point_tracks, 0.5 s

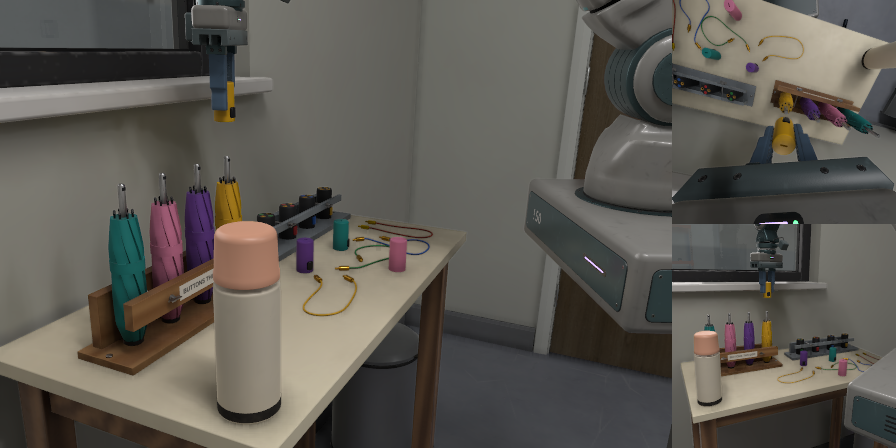R -156 -172 830, -3 96 29, -8 29 -95, 27. Base. Camera 1062, 2 -96 -29
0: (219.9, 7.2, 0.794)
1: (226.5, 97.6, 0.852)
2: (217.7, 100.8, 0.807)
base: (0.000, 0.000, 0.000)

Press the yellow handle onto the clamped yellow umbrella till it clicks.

0: (221.3, 37.8, 0.802)
1: (225.5, 126.7, 0.846)
2: (221.8, 128.7, 0.827)
